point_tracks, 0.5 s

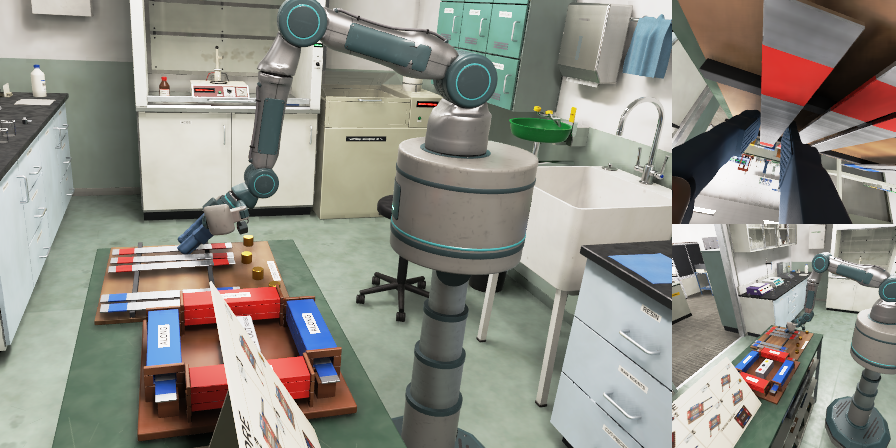R -365 59 1439, -74 67 2, 29 35 -89, 29. Base. Camera 1492, 6 -94 -35
0: (220.9, 214.2, 1.437)
1: (183.4, 243.5, 1.461)
2: (184.7, 251.3, 1.417)
base: (0.000, 0.000, 0.000)

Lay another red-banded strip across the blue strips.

0: (220.8, 200.9, 1.425)
1: (183.4, 232.6, 1.436)
2: (183.9, 235.7, 1.418)
